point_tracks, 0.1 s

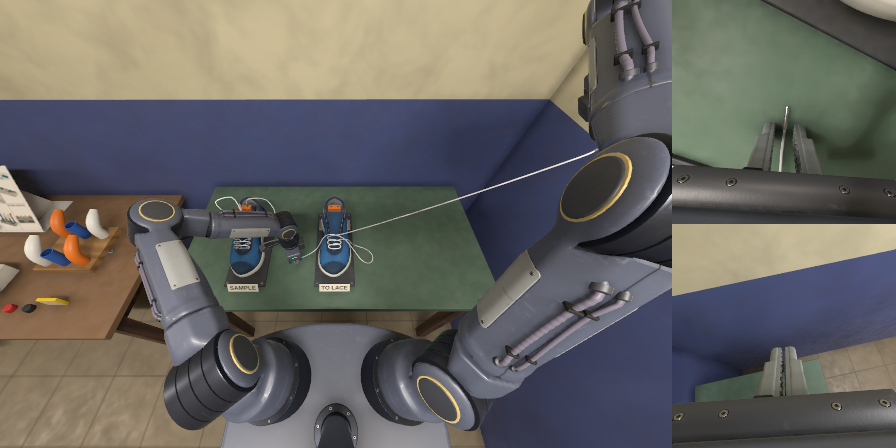R 519 -159 415, 64 52 57, -14 80 -58, 3. L -159 135 878, 0 59 81, -33 -76 56, 19. Base. Head 0 54. Camera 803, 0 -59 -81
0: (621.2, 79.3, 0.347)
1: (612.1, 133.3, 0.421)
2: (619.3, 140.4, 0.408)
10: (289.3, 241.4, 0.781)
11: (293.2, 253.1, 0.889)
12: (295.5, 261.7, 0.867)
base: (0.000, 0.000, 0.000)
head: (0.000, 0.942)

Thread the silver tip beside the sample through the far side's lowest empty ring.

0: (621.2, 79.3, 0.347)
1: (612.5, 133.7, 0.420)
2: (618.9, 140.0, 0.409)
10: (289.0, 241.8, 0.781)
11: (293.5, 255.3, 0.884)
12: (294.8, 259.7, 0.873)
